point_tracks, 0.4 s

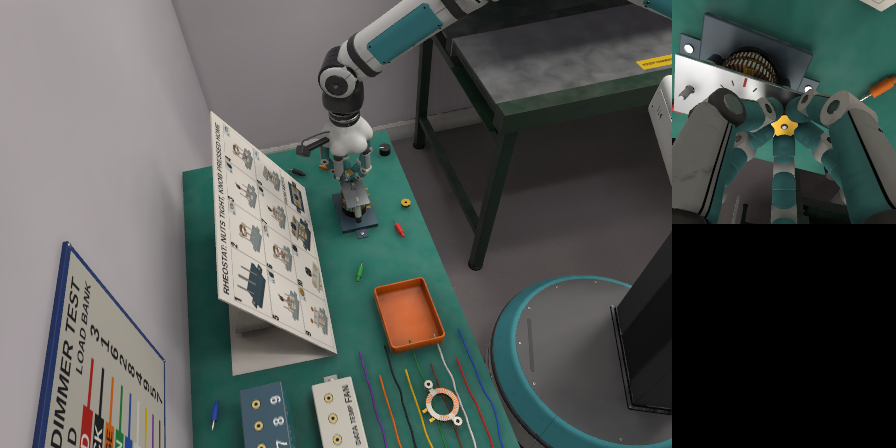R 28 -112 1098, 8 61 79, 36 -75 55, 15, tips 0 -15 146, 15 -4 146, 9 13 146, -9 12 146, -14 -5 146. Camera 884, -7 -62 -78
0: (344.6, 128.2, 1.003)
1: (345.1, 176.5, 1.088)
2: (350.8, 165.2, 1.107)
3: (0.000, -0.015, 0.146)
4: (0.015, -0.004, 0.146)
5: (0.009, 0.013, 0.146)
6: (-0.009, 0.012, 0.146)
7: (-0.014, -0.005, 0.146)

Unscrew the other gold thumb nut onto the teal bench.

0: (345.0, 127.8, 1.003)
1: (350.4, 173.6, 1.091)
2: (346.0, 167.7, 1.103)
3: (0.000, -0.005, 0.140)
4: (0.000, -0.001, 0.137)
5: (0.000, 0.000, 0.137)
6: (-0.001, 0.001, 0.138)
7: (-0.001, 0.001, 0.138)
